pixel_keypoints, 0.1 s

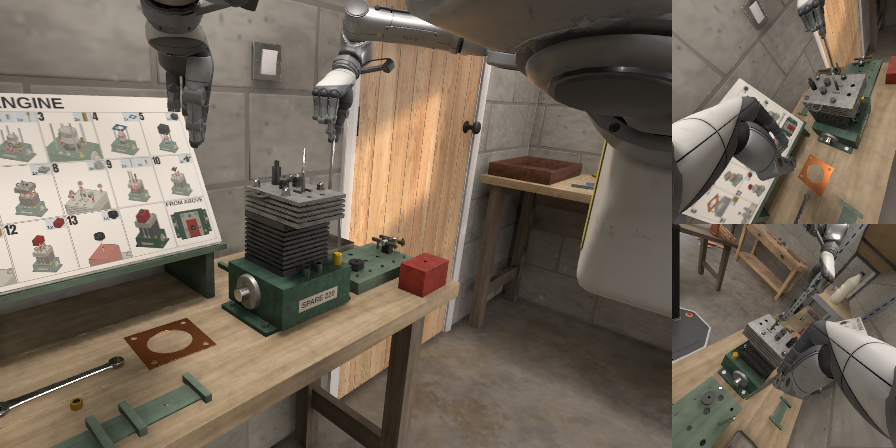R -7 -192 952, -10 97 22, -47 15 -87, 0, tips 17 39 134, 18 58 135, 7 48 68, -11 46 60. L -190 -123 601, -6 96 29, 20 29 -93, 11, tips 15 -31 134, 17 -70 136, 6 -47 80, -11 -43 71. Base. Camera 422, 6 -95 -29

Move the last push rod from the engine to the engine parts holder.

R500312513497396513493396513t501510497i502491497m500500500r500500500 L358224500t500500501i500500500m500500500r500500500 B500500500
